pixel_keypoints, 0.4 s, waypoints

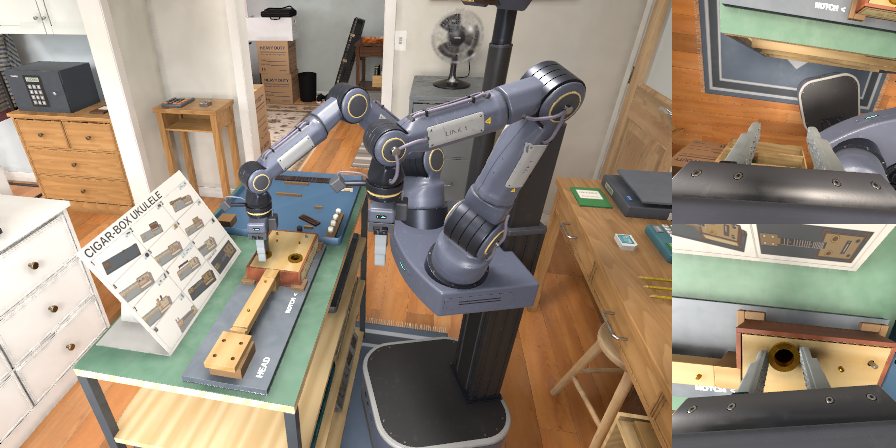R -198 76 1200, 1 86 51, 1 -51 86, 39. L 91 50 871, 1 86 51, 16 -51 85, 58. Base. Camera 1606, -2 -86 -51

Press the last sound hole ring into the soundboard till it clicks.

R423487504426554501429533507 L547456500 B500500500
